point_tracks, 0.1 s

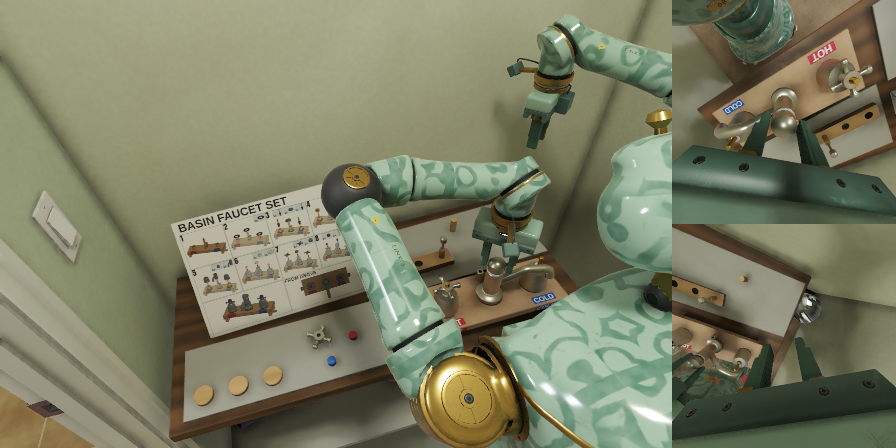R 442 -189 895, 11 71 70, 65 -59 49, 32. L 327 79 823, 10 71 70, -87 -28 41, 38. Base. Camera 1675, -10 -71 -70
0: (549.5, 85.9, 0.811)
1: (530.6, 142.9, 0.882)
2: (540.1, 131.7, 0.907)
10: (508.1, 219.6, 0.739)
11: (482.1, 257.4, 0.835)
12: (511.4, 266.5, 0.811)
base: (0.000, 0.000, 0.000)

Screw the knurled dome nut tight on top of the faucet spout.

0: (549.4, 85.9, 0.811)
1: (530.6, 142.9, 0.882)
2: (540.1, 131.7, 0.907)
10: (508.2, 220.1, 0.740)
11: (480.9, 257.4, 0.837)
12: (513.0, 267.4, 0.811)
